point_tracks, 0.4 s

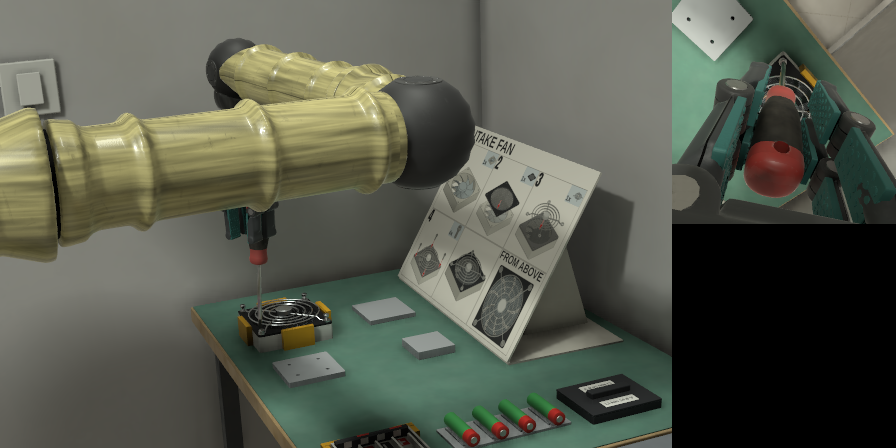R -126 2 1542, 5 96 29, -78 -14 61, 31. Base. Camera 631, -6 -96 -28
0: (242.8, 144.9, 1.508)
1: (262.1, 227.1, 1.527)
2: (236.9, 222.3, 1.558)
base: (0.000, 0.000, 0.000)

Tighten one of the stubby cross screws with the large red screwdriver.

0: (245.6, 144.1, 1.509)
1: (259.0, 223.3, 1.544)
2: (245.4, 224.5, 1.542)
